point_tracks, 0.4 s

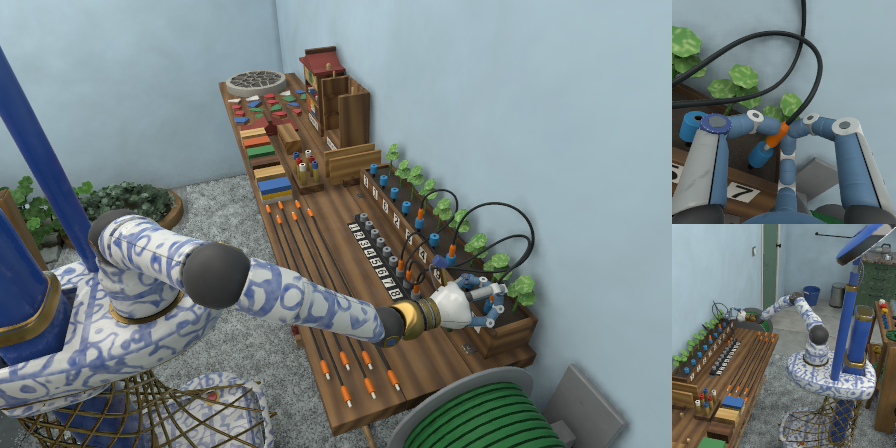R 325 133 798, 95 -22 23, 31 51 -80, 6, tips 0 -13 130, 7 8 131, -5 8 130. Base. Camera 750, -3 -79 -61
0: (445.6, 306.6, 0.771)
1: (495.0, 285.9, 0.809)
2: (503.4, 294.4, 0.788)
3: (0.000, -0.013, 0.130)
4: (0.007, 0.008, 0.131)
5: (-0.005, 0.008, 0.130)
base: (0.000, 0.000, 0.000)

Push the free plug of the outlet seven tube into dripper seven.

0: (444.8, 309.0, 0.775)
1: (492.2, 286.6, 0.817)
2: (504.3, 298.8, 0.787)
3: (0.000, 0.010, 0.112)
4: (-0.019, -0.011, 0.100)
5: (0.017, -0.010, 0.102)
